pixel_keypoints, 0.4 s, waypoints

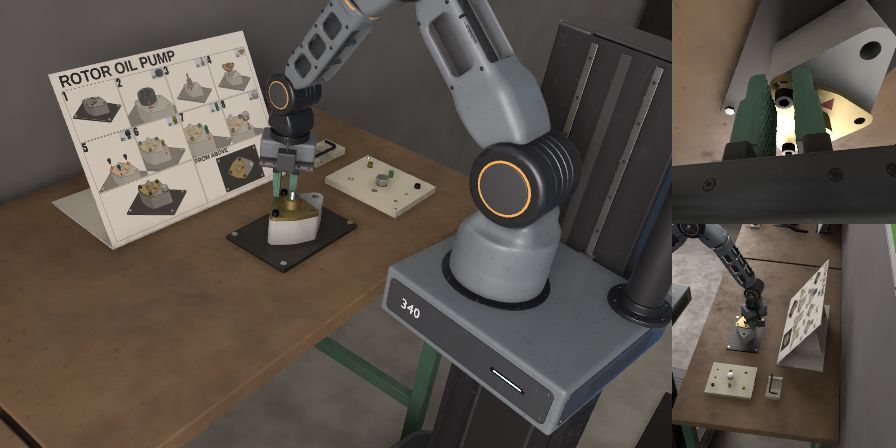R -93 -67 1285, -12 83 54, 99 11 4, 16. Base. Camera 737, 11 -83 -55

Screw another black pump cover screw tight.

R453355499441449490453439509 B500500500
